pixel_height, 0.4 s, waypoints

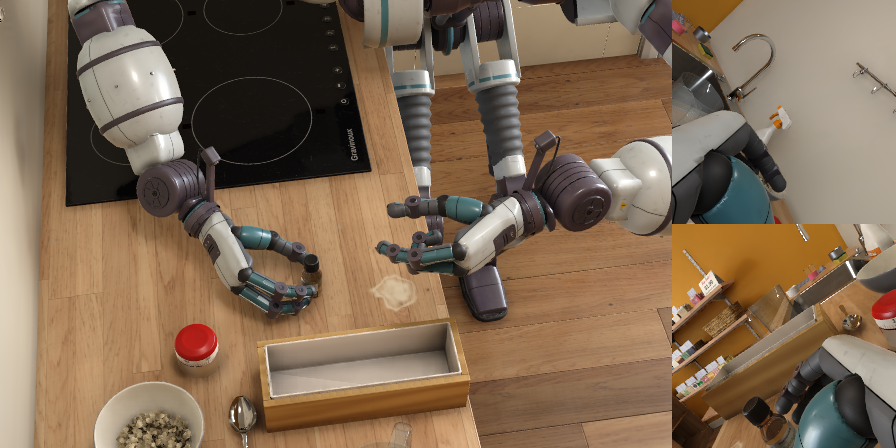R -71 1381 997, 93 35 -7, -7 -1 -100, 41, tips 21 27 153, 30 89 155, 6 89 155. L 61 1185 932, -96 12 25, 25 0 97, 26, tips 21 -26 154, 22 -91 154, 9 -54 93. Camera 1418, -1 78 62, 100 2 0

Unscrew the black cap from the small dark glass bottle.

R304276037501500487499t500500500i500500500m500500500 L395229234500500500501i500500500m500500500
